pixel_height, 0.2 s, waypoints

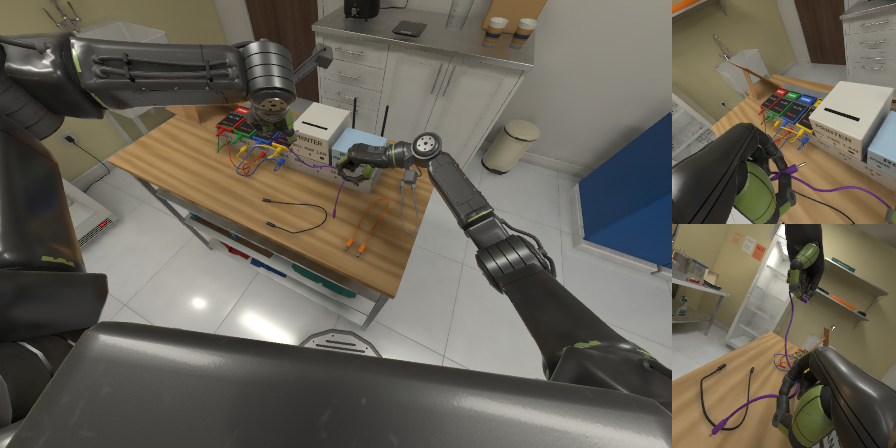R 22 459 451, -53 85 0, -81 -50 31, 0, tips 18 38 107, 20 51 109, 7 45 63, -10 44 55, -22 42 51. L -114 330 456, 15 97 17, 62 4 -79, 0, tips 18 -36 106, 19 -53 108, 7 -45 63, -10 -43 56, -22 -42 51. Base. Head 7 57. Camera 603, 0 84 55, 100 0 0

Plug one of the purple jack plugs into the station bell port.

R341175143503508507500t501511493i501489492m500500500r500499500l500499500 L284141249502476488501t502480487i505520484m500500500r500500500l501500500 B500500500
